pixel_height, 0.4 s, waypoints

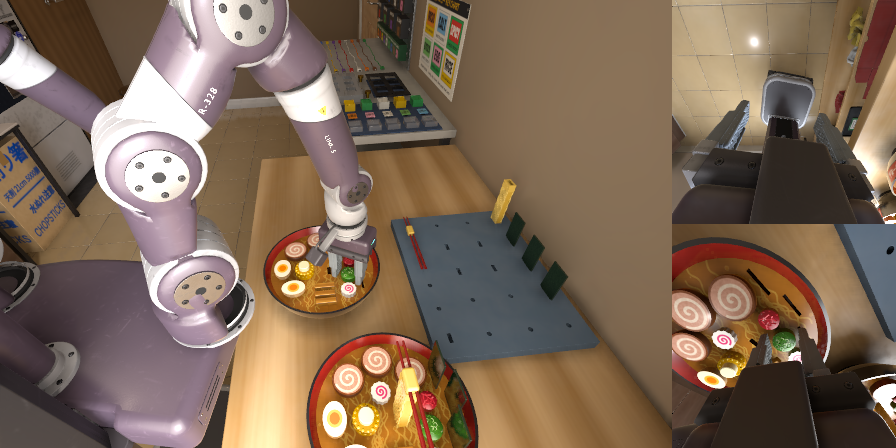R 9 514 427, 1 100 2, 91 0 -42, 40. L -441 490 598, 0 100 0, 99 0 -10, 94. Base. Camera 594, -2 67 75, 100 3 0

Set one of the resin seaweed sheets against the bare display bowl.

R347267093500500500505 L156213104 B500500500
